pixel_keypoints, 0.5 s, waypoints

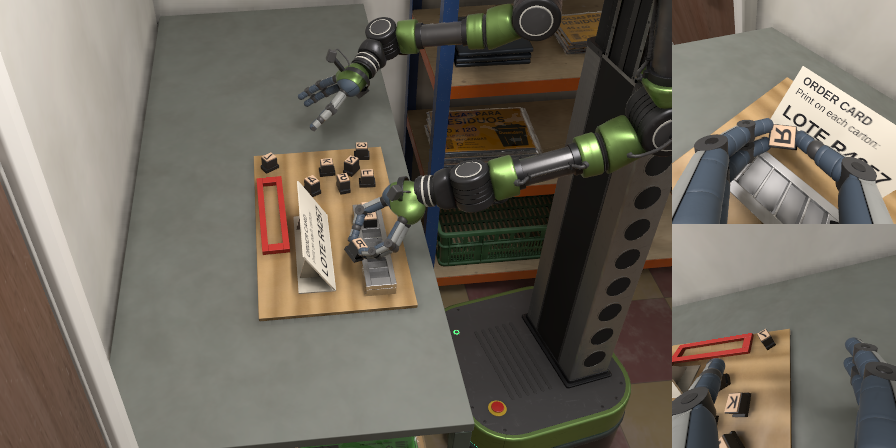R -56 -256 1767, -79 58 21, -17 -53 83, 126, tips 0 -75 146, 12 74 147, -12 74 147. L 48 36 1480, -72 69 10, -58 -67 46, 22, tips 0 19 144, 12 -20 146, -12 -20 147. Base. Camera 1116, -2 -74 -68

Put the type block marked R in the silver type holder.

R516282500 L553402531524485513538492525t500482493i500517494m500518493 B500500500
